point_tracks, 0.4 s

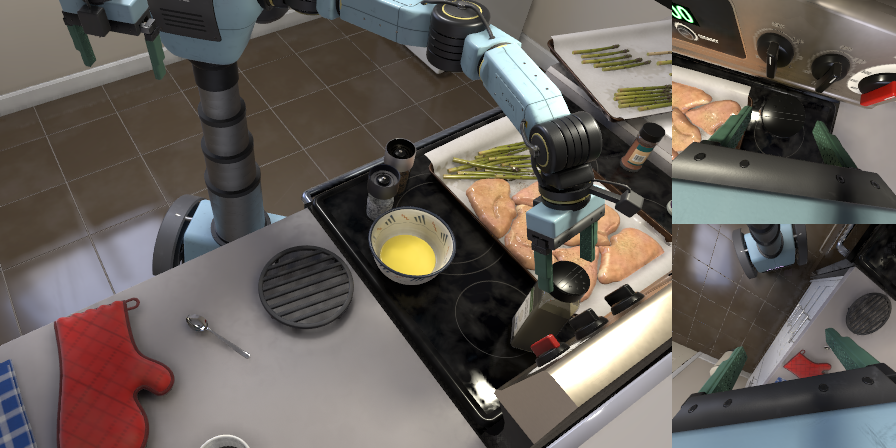R -338 -255 857, -4 61 79, 97 20 -10, 110. L 350 66 816, 23 83 50, -81 45 -37, 86. Camera 890, 4 -61 -79
0: (99.7, -9.2, 0.761)
1: (84.9, 55.3, 0.863)
2: (161.1, 69.5, 0.850)
10: (564.6, 198.7, 0.755)
11: (542.5, 283.8, 0.796)
12: (588.5, 250.3, 0.835)

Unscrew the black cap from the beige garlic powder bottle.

0: (99.6, -9.1, 0.761)
1: (84.9, 55.4, 0.863)
2: (161.1, 69.6, 0.850)
10: (564.7, 207.3, 0.763)
11: (542.8, 291.1, 0.804)
12: (588.4, 257.6, 0.843)
